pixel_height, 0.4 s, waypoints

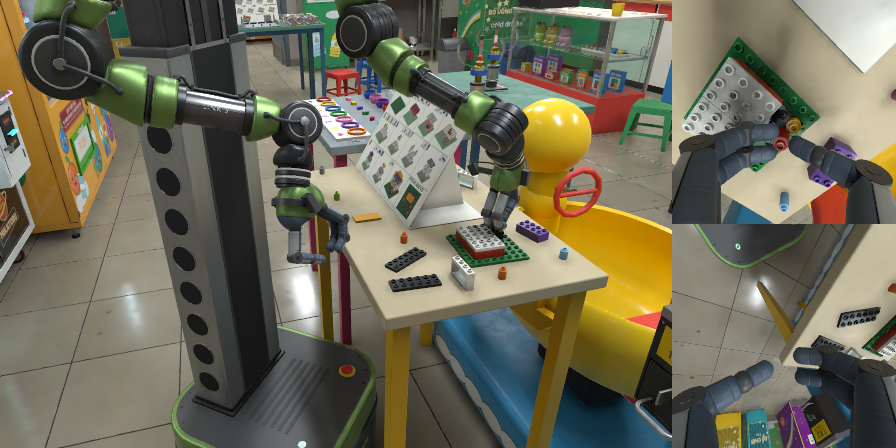R -26 458 751, 42 90 -4, 65 -27 71, 19, tips 0 -19 130, 12 17 131, -12 17 131. L 335 504 938, -4 100 -4, 66 6 75, 10, tips 0 13 129, 12 -13 131, -12 -14 130. Base. Camera 542, -2 46 89, 100 3 0

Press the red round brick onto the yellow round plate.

R329256084500500500499t500500500i500500500m500500500 L506218055505500495504t500503500i500499500m500499500
